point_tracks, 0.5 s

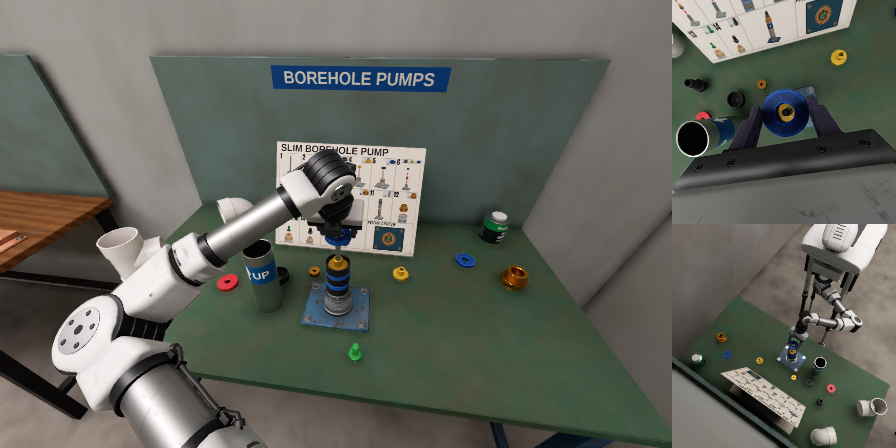R 5 17 598, 7 40 91, 99 8 -11, 61. Base. Head 5 36. Camera 647, 0 -81 -59
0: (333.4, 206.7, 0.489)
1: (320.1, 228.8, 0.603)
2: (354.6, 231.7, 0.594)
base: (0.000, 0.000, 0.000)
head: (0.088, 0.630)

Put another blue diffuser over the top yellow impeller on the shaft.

0: (333.5, 232.8, 0.527)
1: (322.6, 249.1, 0.640)
2: (351.8, 251.8, 0.632)
